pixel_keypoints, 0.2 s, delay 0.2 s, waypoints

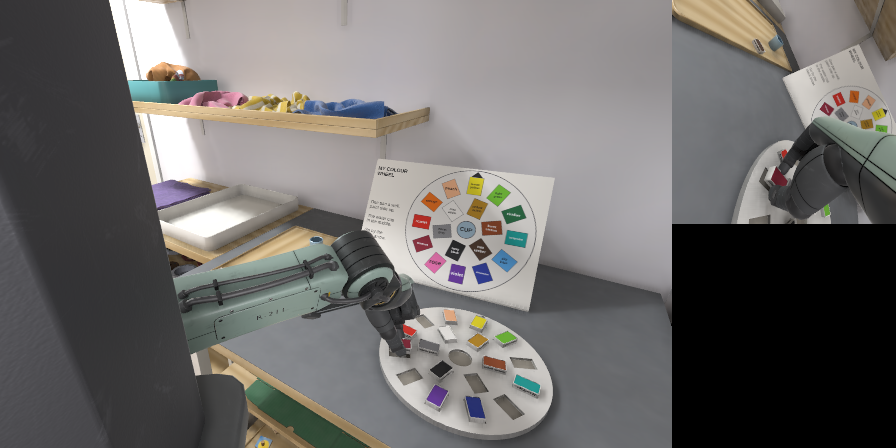R 116 208 625, 37 87 32, 15 -40 90, 10, tips 21 36 148, 21 74 150, 9 54 76, -13 52 67. Base. Camera 484, 0 -91 -40

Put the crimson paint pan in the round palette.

R539595508561686502562665509t499498500i500501500m500500500r500500501 B500500500
